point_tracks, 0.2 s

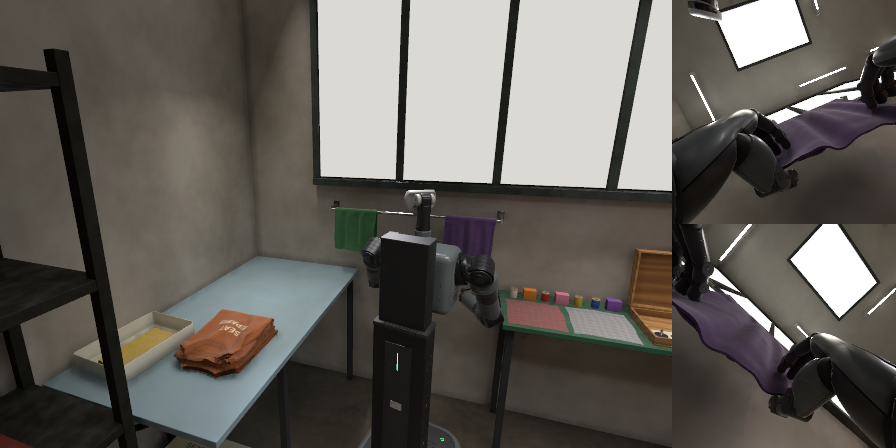R 782 192 1977, 40 -69 61, -18 -71 -68, 35, tips 17 21 124, 26 72 125, 6 73 124, -15 72 121. L 612 171 2044, 59 -64 49, 18 70 69, 31, tips 17 -25 123, 26 -72 124, 6 -73 124, -15 -70 121. Base. Camera 1680, -1 -97 -26
0: (478.2, 276.5, 1.904)
1: (481.5, 262.4, 1.995)
2: (482.4, 255.8, 1.958)
3: (0.017, 0.021, 0.124)
4: (0.026, 0.072, 0.125)
5: (0.006, 0.073, 0.124)
6: (-0.015, 0.072, 0.121)
10: (436.3, 269.4, 1.985)
11: (446.2, 257.1, 2.061)
12: (446.4, 251.1, 2.026)
13: (0.017, -0.025, 0.123)
14: (0.026, -0.072, 0.124)
15: (0.006, -0.073, 0.124)
16: (-0.015, -0.070, 0.121)
base: (0.000, 0.000, 0.000)

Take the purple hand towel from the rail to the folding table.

0: (478.2, 276.5, 1.904)
1: (481.5, 262.2, 1.994)
2: (482.4, 256.0, 1.959)
3: (0.017, 0.025, 0.124)
4: (0.026, 0.069, 0.125)
6: (-0.015, 0.068, 0.121)
10: (436.3, 269.4, 1.985)
11: (446.2, 255.8, 2.054)
12: (446.3, 252.4, 2.034)
13: (0.019, -0.040, 0.119)
14: (0.025, -0.063, 0.123)
15: (0.006, -0.068, 0.123)
16: (-0.015, -0.068, 0.121)
